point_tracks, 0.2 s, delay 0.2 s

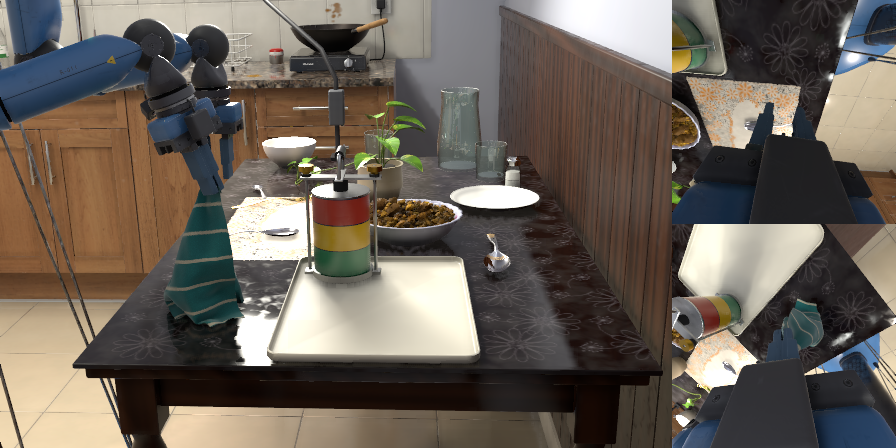R -189 -59 1255, 35 88 32, -59 47 -65, 2. L -216 -97 1508, 3 95 30, -98 -3 19, 29. Base. Camera 525, -3 -96 -29
0: (177.6, 111.0, 1.217)
1: (215.1, 180.9, 1.262)
2: (205.1, 187.3, 1.248)
10: (211.2, 104.4, 1.472)
11: (203.3, 169.8, 1.512)
12: (229.2, 170.1, 1.503)
base: (0.000, 0.000, 0.000)

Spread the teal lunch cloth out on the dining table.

0: (174.3, 162.2, 1.172)
1: (210.3, 232.5, 1.222)
2: (199.9, 239.1, 1.211)
10: (208.5, 127.6, 1.402)
11: (199.7, 196.1, 1.439)
12: (227.6, 195.9, 1.434)
